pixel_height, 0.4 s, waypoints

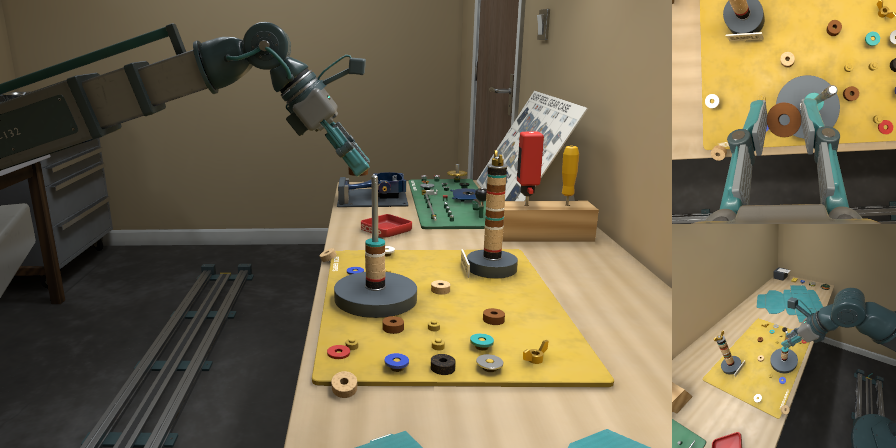R 31 193 939, 60 80 -4, -7 0 -100, 32. Base. Camera 424, -1 30 95, 100 3 0

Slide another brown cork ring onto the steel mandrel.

R374155250500500500490 B500500500
